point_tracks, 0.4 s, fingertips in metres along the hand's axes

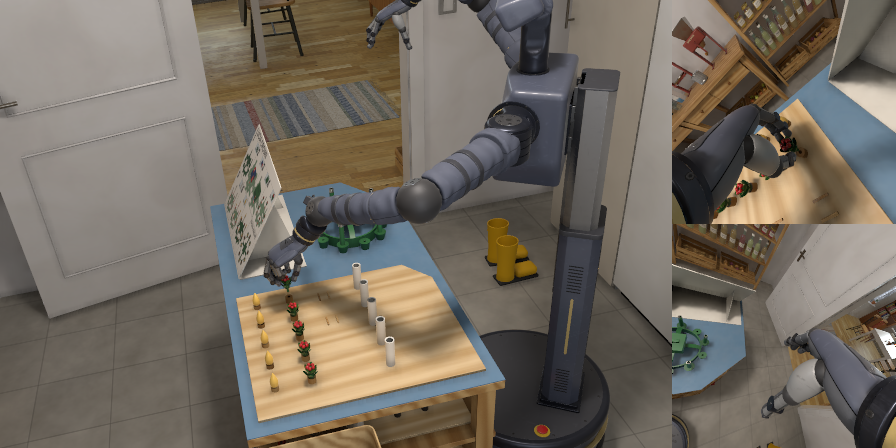R 156 -522 2056, 8 84 54, -93 -13 35, 96, tips 15 -12 123, 21 106 124, 4 106 125, -13 107 122, -28 104 102. L -128 140 1806, 8 84 54, 99 -14 8, 24, tips 16 -29 124, 24 -68 125, 7 -67 125, -10 -42 56, -22 -41 52. Base. Camera 1161, -8 -84 -54
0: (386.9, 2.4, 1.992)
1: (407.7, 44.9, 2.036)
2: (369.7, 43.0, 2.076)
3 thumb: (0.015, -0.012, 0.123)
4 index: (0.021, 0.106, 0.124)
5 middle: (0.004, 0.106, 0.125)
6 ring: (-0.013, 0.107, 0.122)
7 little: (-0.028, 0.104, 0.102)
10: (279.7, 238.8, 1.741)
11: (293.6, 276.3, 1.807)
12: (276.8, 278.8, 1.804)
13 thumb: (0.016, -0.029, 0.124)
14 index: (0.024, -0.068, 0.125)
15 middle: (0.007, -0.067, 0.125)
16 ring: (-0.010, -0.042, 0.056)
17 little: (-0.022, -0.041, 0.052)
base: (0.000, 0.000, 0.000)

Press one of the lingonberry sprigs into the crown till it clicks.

0: (387.1, 2.4, 1.992)
1: (407.8, 44.8, 2.036)
2: (369.8, 42.9, 2.076)
10: (294.1, 203.5, 1.746)
11: (304.6, 242.7, 1.812)
12: (293.4, 243.9, 1.811)
13 thumb: (0.017, -0.054, 0.114)
14 index: (0.022, -0.056, 0.122)
15 middle: (0.006, -0.055, 0.119)
16 ring: (-0.011, -0.042, 0.056)
17 little: (-0.021, -0.041, 0.052)
